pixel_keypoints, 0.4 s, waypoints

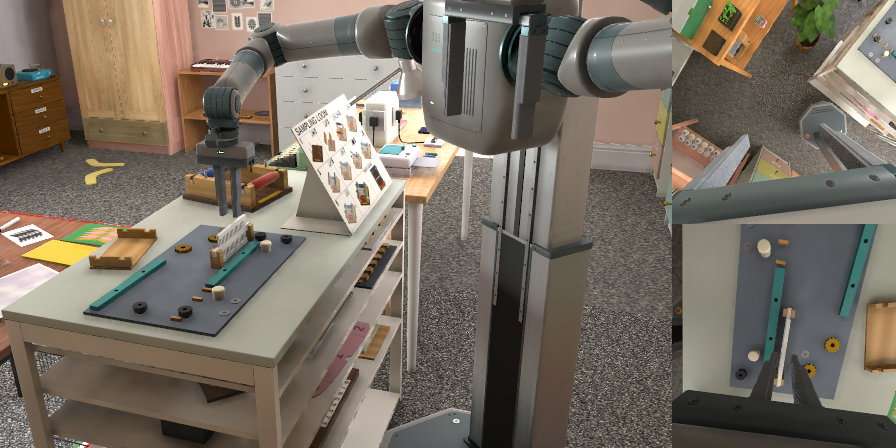R -253 -32 1616, 1 92 38, -95 -11 30, 24. L 187 -135 851, 2 92 38, -45 -34 83, 128. Base. Camera 698, -2 -92 -38

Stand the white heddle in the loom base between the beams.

R392435510404507510388504510 L654191500612322500687358500 B500500500
